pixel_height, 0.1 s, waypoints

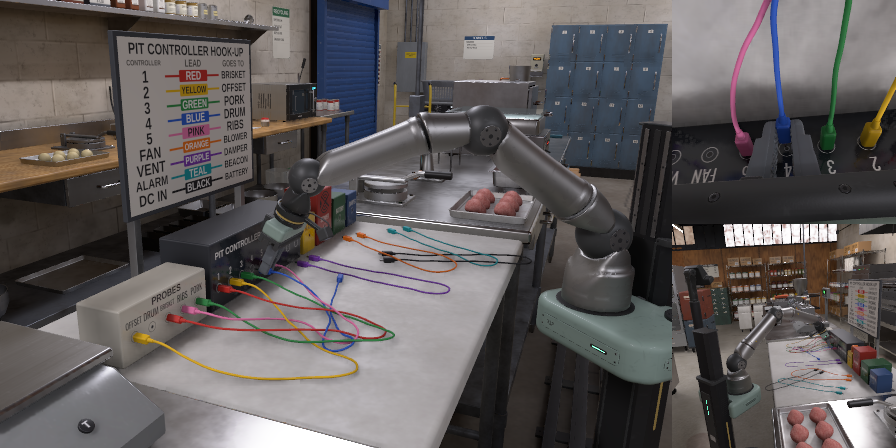R -142 423 1212, -40 90 17, -40 0 -92, 12. Camera 478, 0 26 97, 100 -1 0

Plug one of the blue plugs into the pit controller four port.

R265265055501499500488
